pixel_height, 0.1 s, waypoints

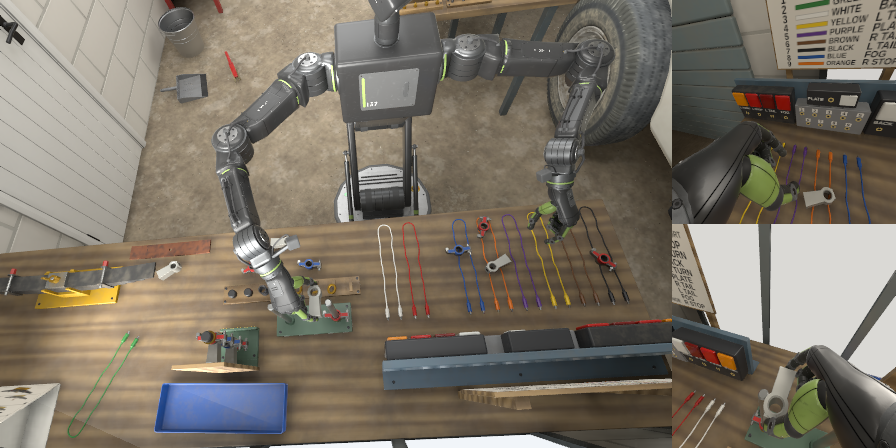R -150 886 188, 50 86 2, 5 0 -100, 48, tips 15 4 125, 15 90 126, 6 45 63, -11 43 56, -22 42 51. L 454 952 372, -37 89 -28, -61 0 79, 24, tips 15 -20 124, 15 -74 125, 7 -43 74, -10 -41 65, -21 -40 59. Base. Camera 1167, -10 91 41, 99 11 0

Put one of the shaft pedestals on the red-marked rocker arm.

R325308276500500499485t501517500i501482499m500499501r500499500l501499500 L540232214500501500501t500500500m500500500r500500500l499500500 B500500500
